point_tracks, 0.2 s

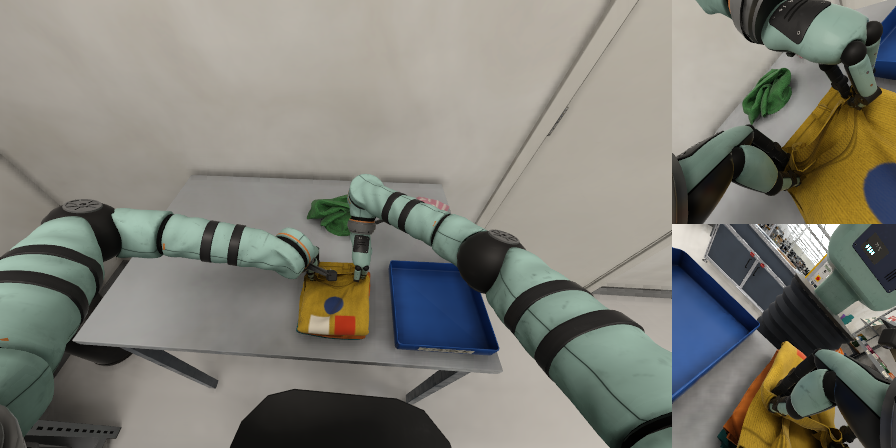R 63 126 626, 0 71 70, -17 69 -70, 1, tips 10 30 105, 16 42 105, 4 45 106. L -59 125 633, 0 76 65, -12 64 -76, 0, tips 13 -30 105, 19 -43 106, 4 -43 106. Base. Camera 628, -1 -66 -75
0: (364.0, 241.9, 0.542)
1: (360.7, 270.3, 0.633)
2: (359.8, 277.3, 0.619)
3: (0.010, 0.030, 0.105)
4: (0.016, 0.042, 0.105)
5: (0.004, 0.045, 0.106)
10: (308.3, 238.1, 0.555)
11: (310.8, 275.8, 0.625)
12: (312.3, 269.5, 0.640)
13: (0.013, -0.030, 0.105)
14: (0.019, -0.043, 0.106)
15: (0.004, -0.043, 0.106)
base: (0.000, 0.000, 0.000)

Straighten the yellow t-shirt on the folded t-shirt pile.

0: (364.8, 238.0, 0.538)
1: (361.2, 266.1, 0.631)
2: (360.4, 272.8, 0.618)
3: (0.014, 0.049, 0.099)
4: (0.016, 0.033, 0.101)
5: (0.004, 0.039, 0.102)
10: (309.0, 230.0, 0.562)
11: (311.0, 270.6, 0.625)
12: (312.5, 264.8, 0.641)
13: (0.014, -0.047, 0.099)
14: (0.017, -0.032, 0.101)
15: (0.004, -0.038, 0.103)
